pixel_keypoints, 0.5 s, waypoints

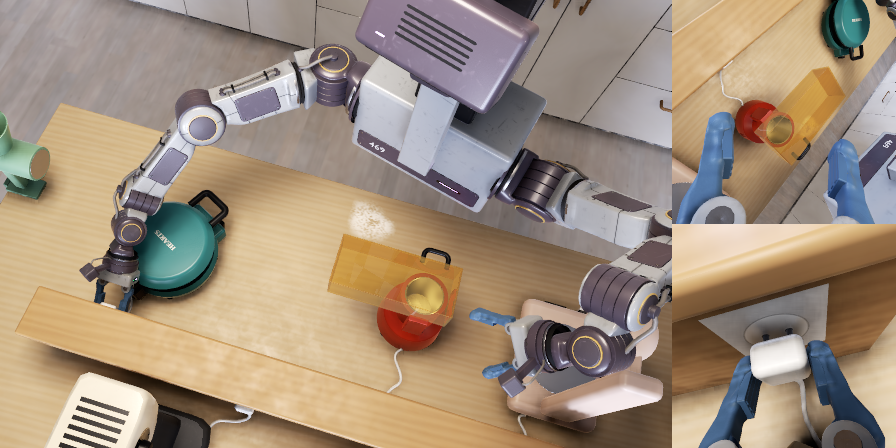R -465 173 1220, -29 93 21, -95 -31 6, 35. L 221 176 872, -60 12 79, -23 -97 -2, 72. Base. Camera 1322, 6 -41 -91

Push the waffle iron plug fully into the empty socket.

R282557491275639492266635491 L720682500 B500500501
